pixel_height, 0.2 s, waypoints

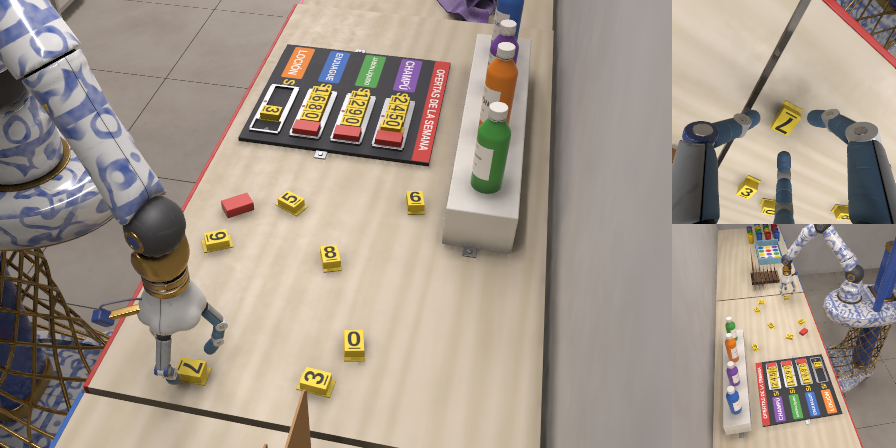R -223 887 681, -1 100 0, 18 0 98, 61, tips 0 -39 147, 33 19 147, -33 19 147. Base. Camera 945, 0 68 73, 100 0 0

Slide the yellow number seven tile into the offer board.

R184363044500502500501t500500500i500500500m500500500 B500500500
